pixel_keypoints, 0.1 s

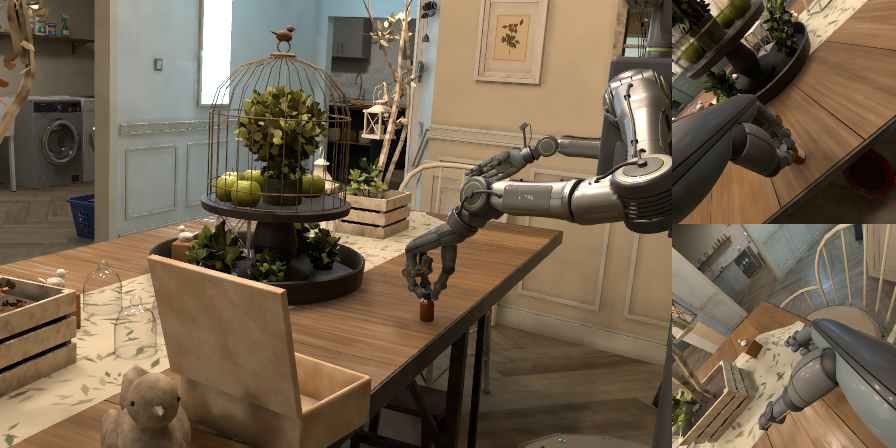R 489 -177 2632, -85 44 -27, -28 6 96, 114, tips 18 -13 147, 25 124 148, 5 125 149, -15 125 145, -33 123 122. L 196 141 1603, -6 98 19, 80 16 -58, 5, tips 18 -44 147, 28 -63 148, 7 -71 149, -11 -49 70, -25 -48 63. Camera 499, 6 -98 -19

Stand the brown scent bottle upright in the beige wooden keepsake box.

R668400500 L597519501595604501588601500t502477491i498509496m500514494r499499498l500499499
